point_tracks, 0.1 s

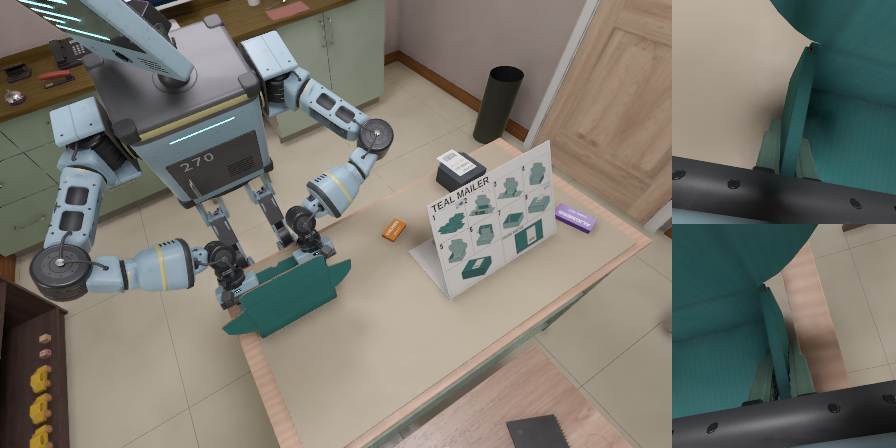R -229 259 932, 33 86 39, -88 44 -21, 12. L -31 165 999, 32 84 44, -87 45 -22, 9. Base. Camera 917, -10 -60 -79
0: (233.9, 281.8, 0.885)
1: (258.6, 312.7, 0.936)
2: (248.0, 318.4, 0.929)
10: (310.7, 245.6, 0.946)
11: (320.4, 280.3, 0.996)
12: (328.9, 275.6, 1.002)
base: (0.000, 0.000, 0.000)

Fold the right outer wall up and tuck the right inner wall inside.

0: (234.9, 283.0, 0.884)
1: (258.4, 314.4, 0.934)
2: (249.8, 319.0, 0.929)
10: (312.0, 249.6, 0.964)
11: (323.3, 283.3, 1.011)
12: (329.1, 280.1, 1.016)
